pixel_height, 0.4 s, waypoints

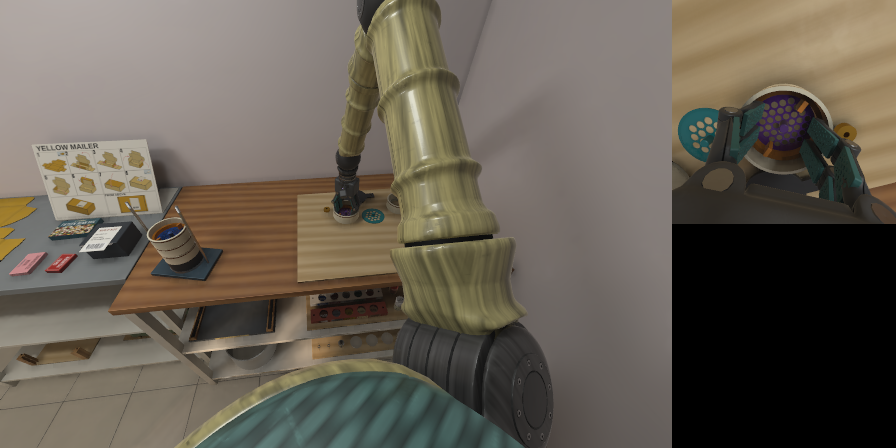R 41 631 768, 0 100 0, -87 0 50, 66. Base. Head -44 43. Camera 679, 0 68 73, 100 0 0

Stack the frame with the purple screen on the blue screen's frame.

R345208051500500501498 B500500500
